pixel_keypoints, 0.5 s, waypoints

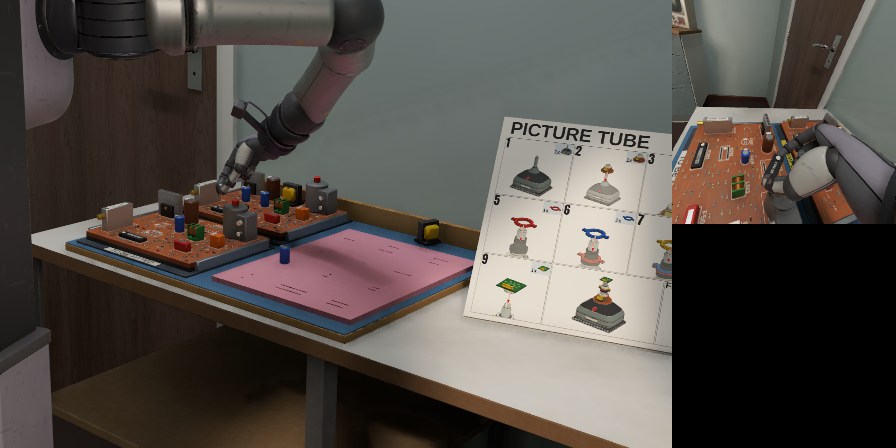R -181 -64 1718, -58 80 12, -20 -28 94, 17, tips 12 19 105, 13 60 105, 5 37 58, -9 35 51. Base. Camera 550, 3 -96 -28

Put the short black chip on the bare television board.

R354383529326482515318479503t500506499i501494499m500500500r500500500 B500500500
